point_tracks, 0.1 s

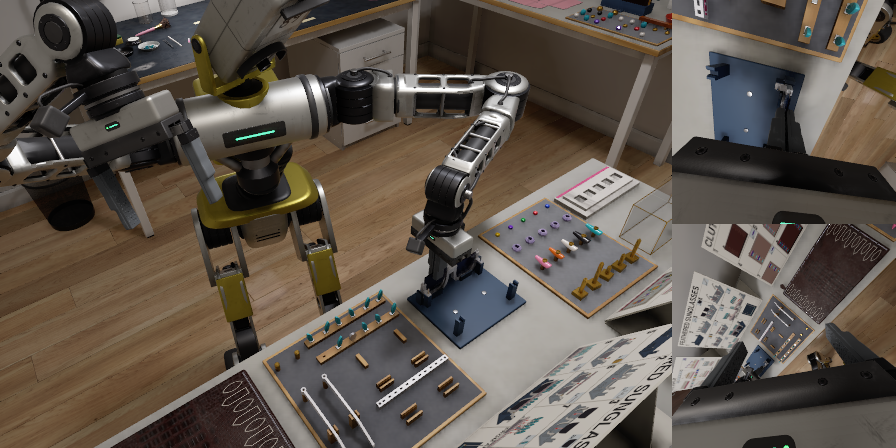R -198 -22 593, 35 87 34, -92 25 30, 110. L 196 93 974, 5 74 67, -57 -53 63, 1. Base. Camera 799, -5 -75 -66
0: (117.8, 108.4, 0.552)
1: (214.6, 189.3, 0.573)
2: (125.1, 218.1, 0.613)
10: (441.1, 225.0, 0.894)
11: (431.5, 267.4, 0.980)
12: (438.9, 273.7, 0.967)
base: (0.000, 0.000, 0.000)

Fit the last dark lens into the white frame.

0: (117.7, 108.1, 0.552)
1: (214.5, 189.0, 0.573)
2: (125.0, 217.8, 0.613)
10: (440.9, 227.0, 0.897)
11: (431.4, 269.3, 0.983)
12: (438.5, 275.3, 0.971)
